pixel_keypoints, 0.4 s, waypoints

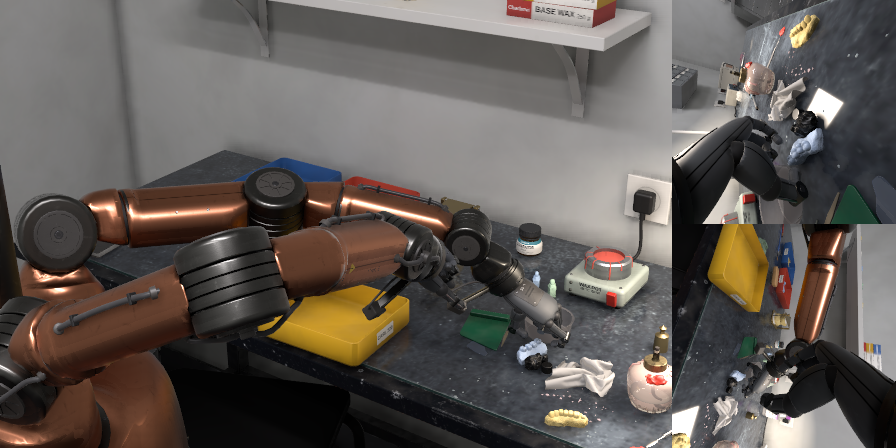R 162 95 1421, 62 62 49, -16 -51 84, 23, tips 13 15 104, 12 64 106, 5 36 62, -8 34 55. L 322 187 1623, 21 72 66, -83 -22 51, 24, tips 13 -14 91, 13 -65 91, 6 -36 62, -9 -34 56. Camera 881, -2 -91 -42

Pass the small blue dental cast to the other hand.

R565522500619614499611586501t500500500i500500500m499500500r500499500 L694615505686684506715697504t500500500i500500500m500500500r500500500
